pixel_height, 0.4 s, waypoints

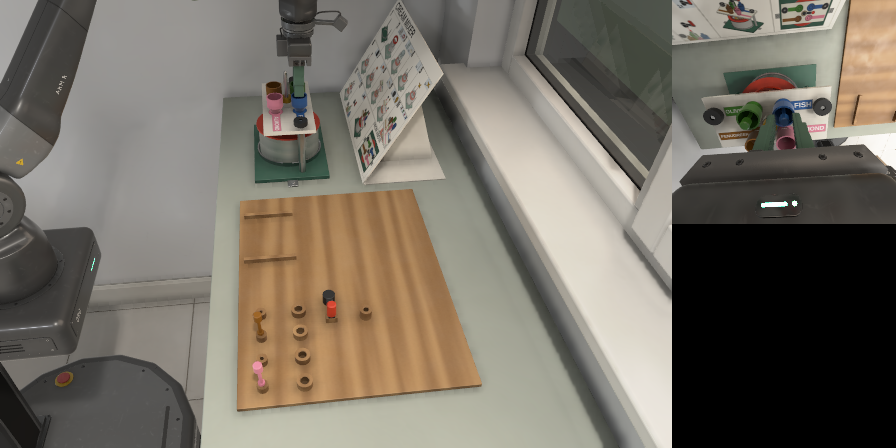R -79 588 1120, -3 100 -3, 12 -2 -99, 24. Base. Camera 773, 0 66 75, 100 0 0

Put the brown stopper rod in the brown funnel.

R297078205500500500500 B500500500
